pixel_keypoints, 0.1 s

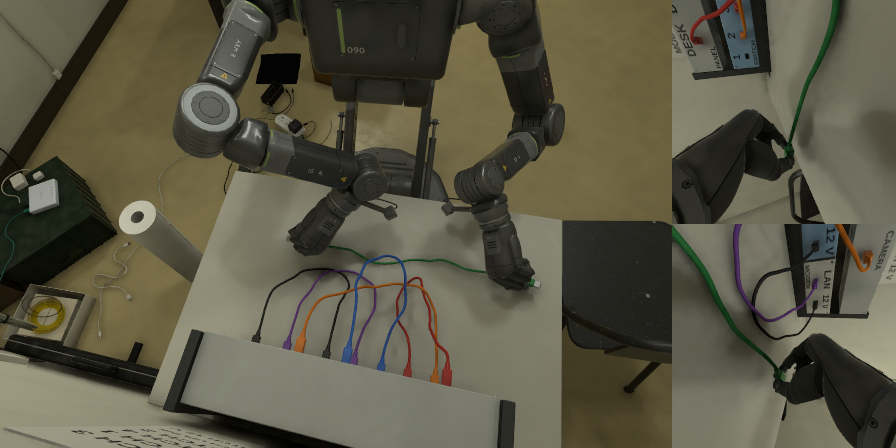R -79 35 920, -59 13 80, -31 87 -38, 2, tips 15 35 124, 16 60 125, 7 44 65, -10 42 57, -21 41 52. L 379 112 841, 79 51 35, 38 -85 37, 2, tips 15 -35 124, 16 -59 125, 7 -45 63, -10 -43 56, -22 -42 51. Camera 1653, -9 -43 -90

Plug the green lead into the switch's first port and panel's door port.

R493497435464512442463523444t500507498i501494498m500500500r500501500l501500500 L651527449690577448687588451t501487496i502513495m500500500r500500500l501501500
